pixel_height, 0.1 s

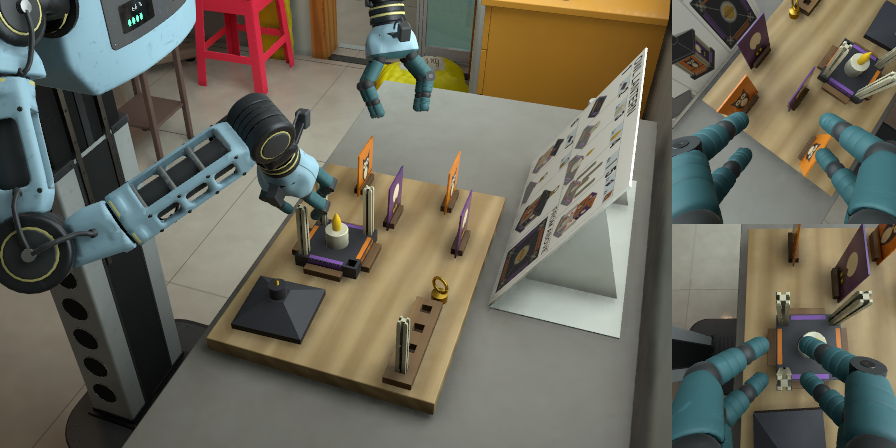R -66 655 887, 19 86 47, 93 0 -37, 25, tips 19 -20 131, 19 21 131, -19 23 131, -19 -23 131. L 88 600 1069, 12 87 -48, -97 0 -24, 60, tips 19 38 131, 19 -38 131, -19 -38 131, -19 38 131. Base. Camera 798, -2 62 78, 100 3 0

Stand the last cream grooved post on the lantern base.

R304187168501504501501t500500500i500500500m500498500r500501500 L398105198500500500501t500500500i500499500m500499500r500501500 B500500500
